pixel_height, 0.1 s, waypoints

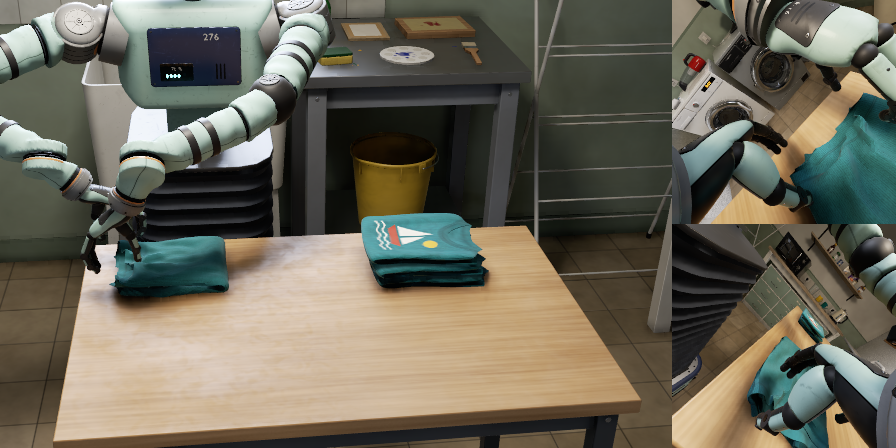R -395 883 1661, 15 99 1, 98 -15 12, 59, tips 12 4 104, 18 76 105, 3 75 105. L -379 877 1542, 20 98 2, 97 -20 11, 61, tips 13 -3 104, 18 -76 105, 3 -76 105. Base. Camera 941, 1 46 89, 100 -2 0

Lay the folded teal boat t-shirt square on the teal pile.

R121236048501500496504t500497500i500502500m500502500 L117268045500500500503t500502500i500499500m500499500 B500499500
